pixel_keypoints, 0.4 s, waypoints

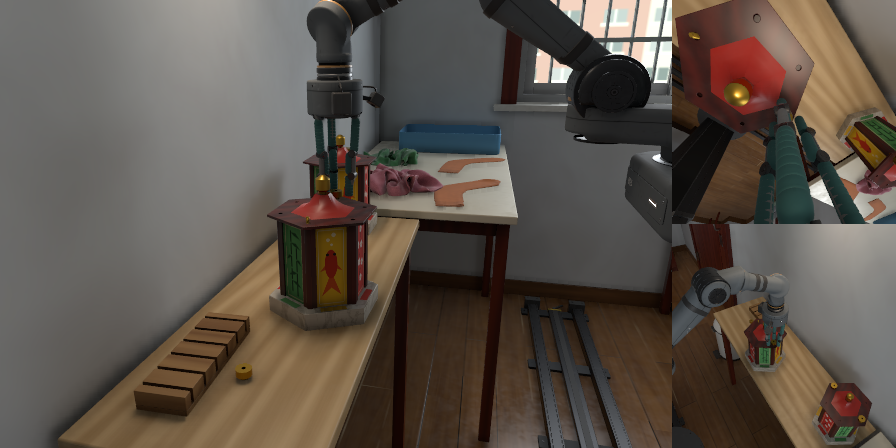R 0 -69 993, 1 95 31, -94 -9 32, 35. Base. Camera 1214, -1 -95 -31

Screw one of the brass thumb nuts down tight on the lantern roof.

R497350500508443517490446484 B500500500
